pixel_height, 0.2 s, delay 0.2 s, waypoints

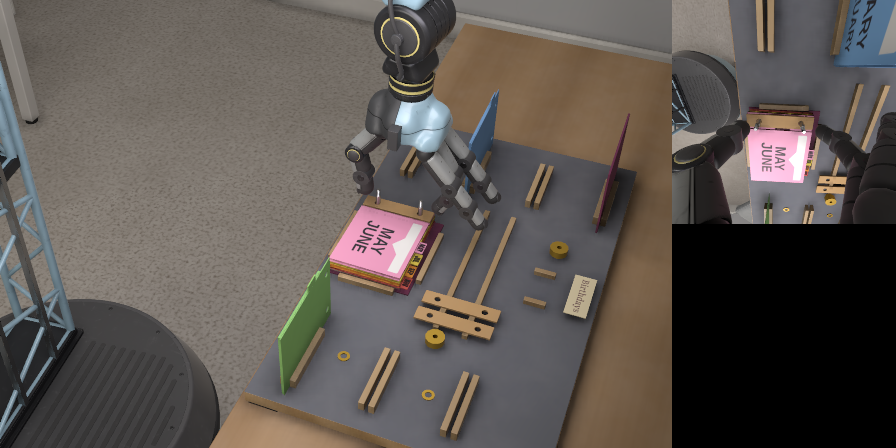R 89 924 1088, -2 100 -1, 92 1 -39, 90, tips 0 -59 176, 30 123 159, 0 54 178, -30 121 160. Camera 1002, -1 67 74, 100 1 0

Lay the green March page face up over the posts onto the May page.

R393184111494481490517t500491500i500502498m500510500r500503497
